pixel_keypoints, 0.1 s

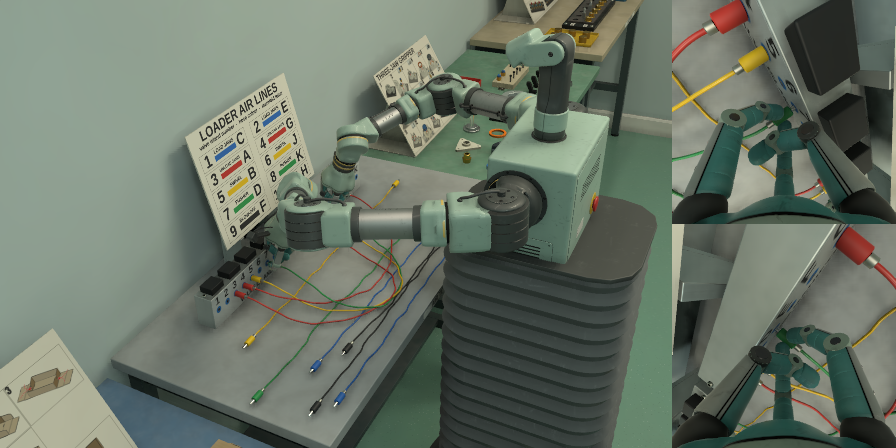R -24 -45 2119, -28 72 64, 86 49 -17, 19, tips 0 29 102, 11 6 143, -11 4 144. L -158 95 1919, -29 71 64, -86 -49 15, 20, tips 0 -28 101, 9 -4 143, -14 -7 145. Base. Camera 1160, -5 -84 -54

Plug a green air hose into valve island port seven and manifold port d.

R504426500487472500495479501t500500500i486495492m514497492 L449505500433552499441560501t500500500i487504492m510505495 B500500500
